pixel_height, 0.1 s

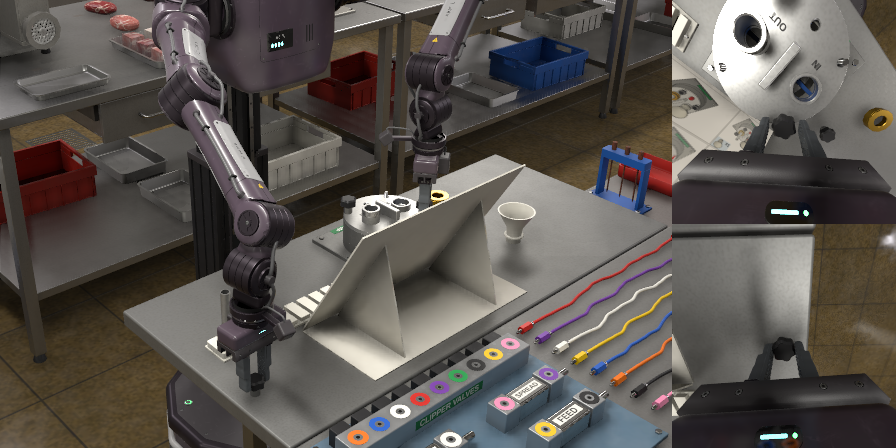R -122 980 1237, 0 100 0, -70 0 -72, 30. L 197 907 1729, 0 100 0, 18 0 98, 41. Base. Camera 1013, 1 49 87, 100 -1 0

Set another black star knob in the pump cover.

R253373040500500500470 L424199112500500500500 B500500500
